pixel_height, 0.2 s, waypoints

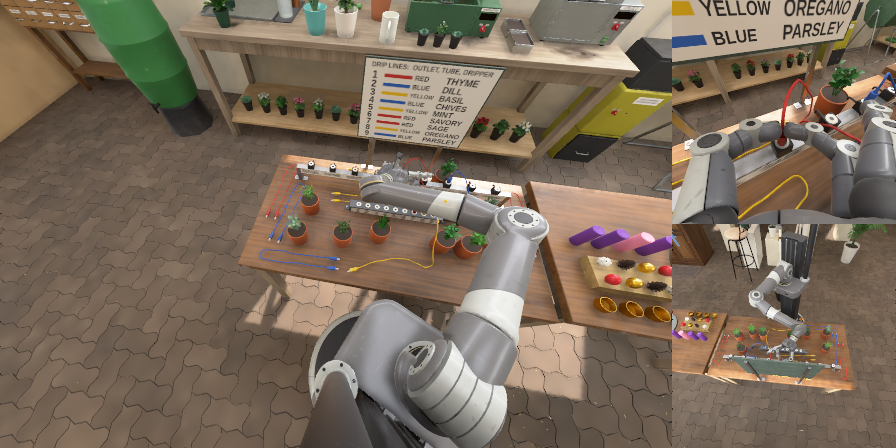R 286 714 660, 58 42 70, 77 -2 -63, 1, tips 0 -15 158, 30 105 171, 0 10 160, -30 109 169. Base. Head 35 61. Camera 857, 0 87 49, 100 0 0

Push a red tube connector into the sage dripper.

R403169141499500500499t500512494i500499500m500482489r500503498 B500500500
